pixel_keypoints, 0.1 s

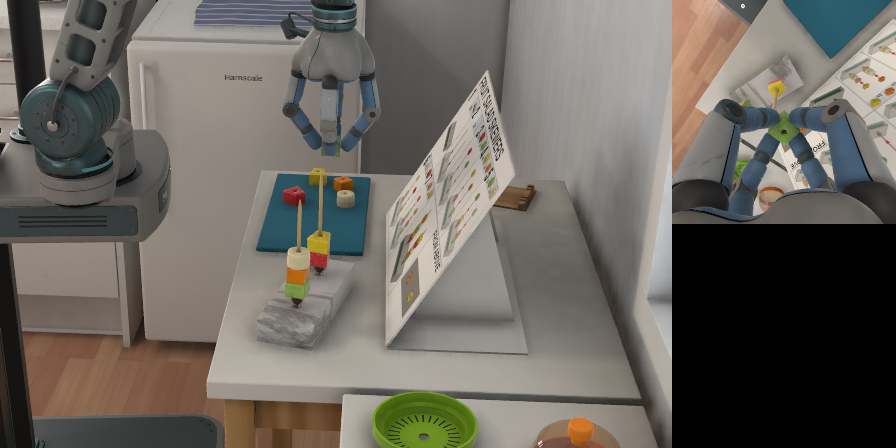R -6 -118 1548, -2 90 44, 100 5 -7, 22, tips 0 -21 157, 21 0 157, 0 20 157, -20 0 157. Base. Camera 810, 2 -90 -43

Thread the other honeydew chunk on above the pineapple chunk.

R494264491484387493503392490t500504498i493500497m500493497r506500498 B500500500
